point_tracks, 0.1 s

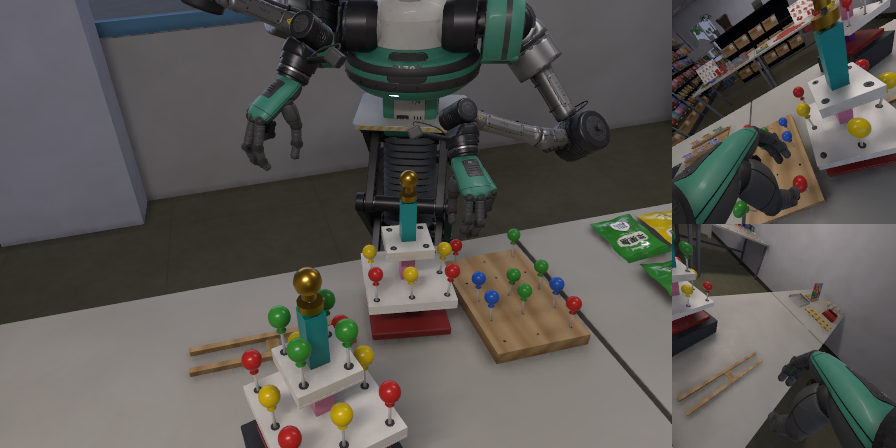R -101 -120 957, 10 86 49, -84 34 -42, 45, tips 15 17 125, 23 77 125, 7 77 125, -10 41 66, -22 39 59. L 248 3 1076, -7 87 49, -31 -49 82, 41, tips 15 -19 125, 24 -75 126, 7 -75 125, -10 -40 66, -22 -39 59. Base. Camera 754, -6 -83 -56
0: (267.5, 90.0, 0.898)
1: (294.4, 150.9, 0.971)
2: (262.2, 161.4, 0.944)
3: (0.015, 0.017, 0.125)
4: (0.023, 0.077, 0.125)
5: (0.007, 0.077, 0.125)
6: (-0.010, 0.041, 0.066)
7: (-0.022, 0.039, 0.059)
10: (469.8, 169.7, 1.018)
11: (450.8, 217.1, 1.101)
12: (465.9, 231.9, 1.052)
13: (0.015, -0.019, 0.125)
14: (0.024, -0.075, 0.126)
15: (0.007, -0.075, 0.125)
16: (-0.010, -0.040, 0.066)
17: (-0.022, -0.039, 0.059)
base: (0.000, 0.000, 0.000)

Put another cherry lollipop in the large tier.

0: (267.5, 90.4, 0.898)
1: (294.3, 151.3, 0.971)
2: (262.1, 161.7, 0.943)
3: (0.015, 0.017, 0.124)
4: (0.024, 0.076, 0.126)
6: (-0.010, 0.041, 0.065)
7: (-0.021, 0.039, 0.059)
10: (469.3, 176.2, 1.028)
11: (450.2, 222.4, 1.112)
12: (465.1, 237.5, 1.063)
17: (-0.021, -0.039, 0.059)
